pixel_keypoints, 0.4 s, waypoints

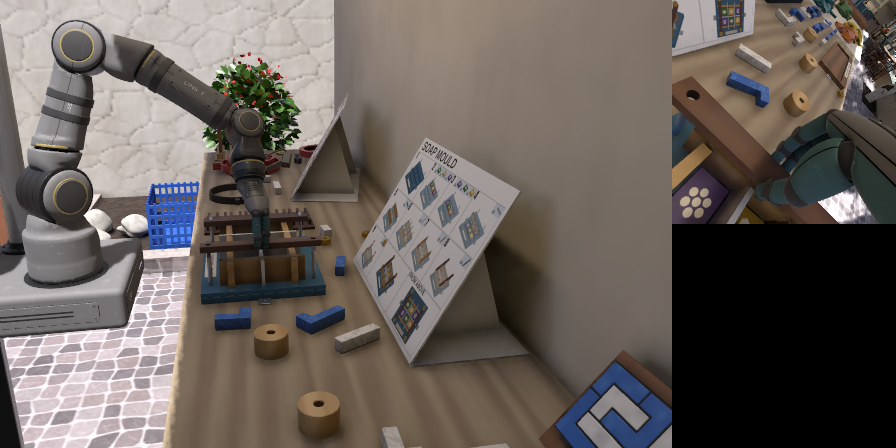R -137 32 1119, 1 92 39, 19 38 -91, 19, tips 13 21 106, 18 52 105, 4 52 105. Base. Camera 490, 0 -95 -32

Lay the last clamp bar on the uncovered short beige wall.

R421441503425529497426537509t500519495i499491497m500490495 B500500500
